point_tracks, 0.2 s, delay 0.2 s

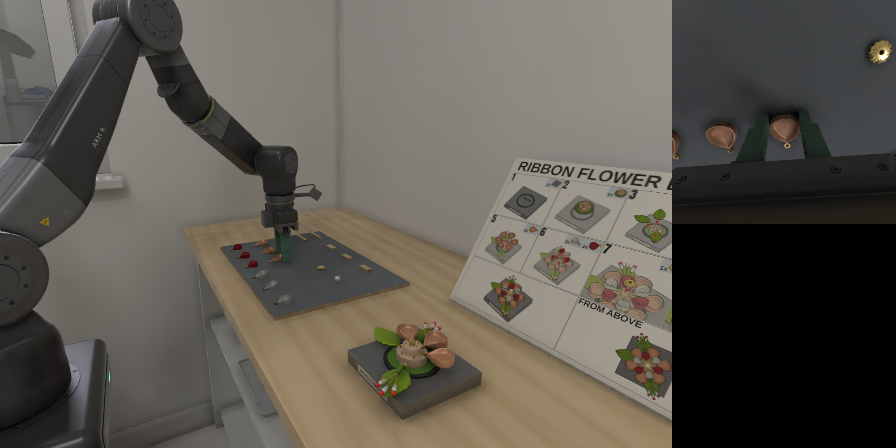R -128 75 946, 1 96 27, 43 24 -87, 32. Base. Camera 346, -1 -96 -27
0: (279.6, 205.7, 0.914)
1: (279.0, 250.5, 0.969)
2: (285.6, 257.1, 0.923)
base: (0.000, 0.000, 0.000)

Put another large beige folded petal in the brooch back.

0: (279.1, 197.2, 0.909)
1: (278.7, 242.9, 0.963)
2: (284.9, 248.9, 0.920)
